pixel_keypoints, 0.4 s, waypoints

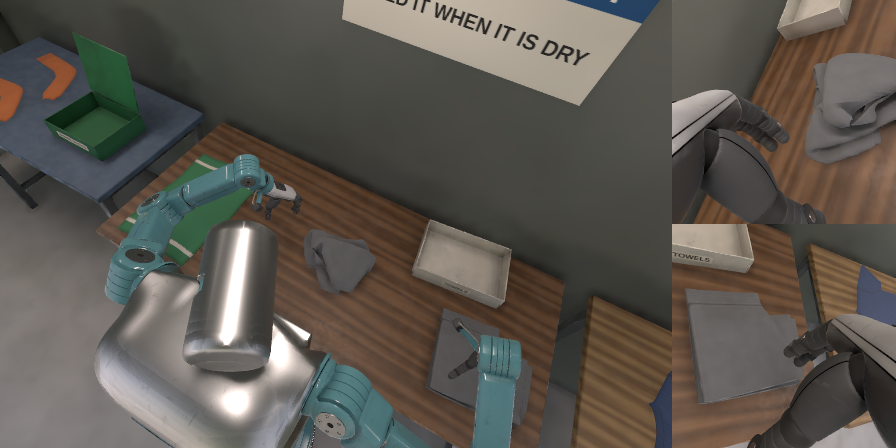R 317 337 853, -32 61 72, 88 -8 46, 96, tips 15 -12 123, 21 106 124, 4 106 125. L -169 -34 1135, -19 61 77, -88 25 -41, 74, tips 15 -3 124, 21 -91 126, 4 -93 125. Base. Camera 1166, 10 -57 -81

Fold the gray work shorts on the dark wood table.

R667685500t500500500i500500500 L458432572443470577467466561t500494500i500504500m500505500
